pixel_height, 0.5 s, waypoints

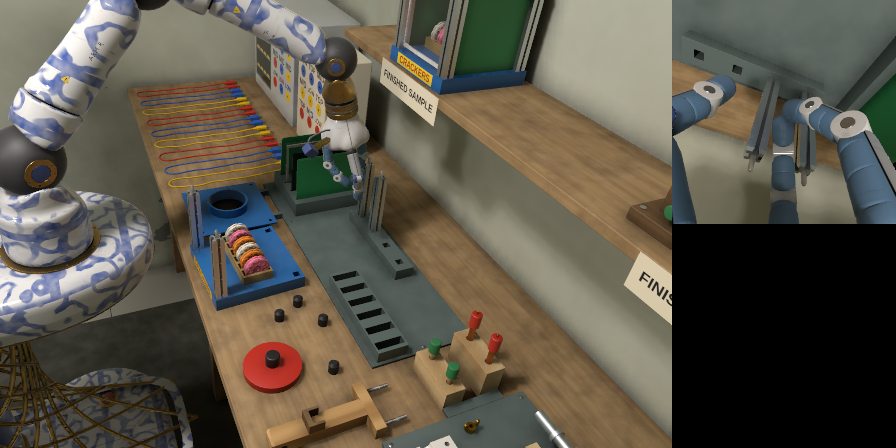R 71 581 950, 19 98 5, -27 1 96, 27, tips 0 -49 147, 7 3 146, -7 3 146. Base. Camera 737, 4 59 81, 100 -7 0

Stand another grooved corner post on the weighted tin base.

R360179145501484497498t500499500i499500499m502500499 B500500500
